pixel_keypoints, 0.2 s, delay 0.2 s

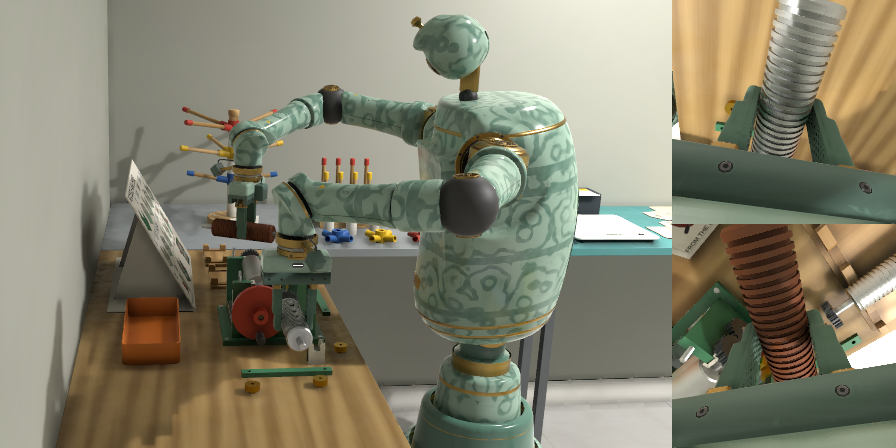R -208 16 2117, -5 97 24, 28 -22 93, 41. L -71 164 1534, -5 97 25, -98 -1 -18, 41. Base. Camera 708, 5 -97 -25

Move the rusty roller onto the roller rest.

R399451531388525538407522523 L461540500443643501471642499 B500500500
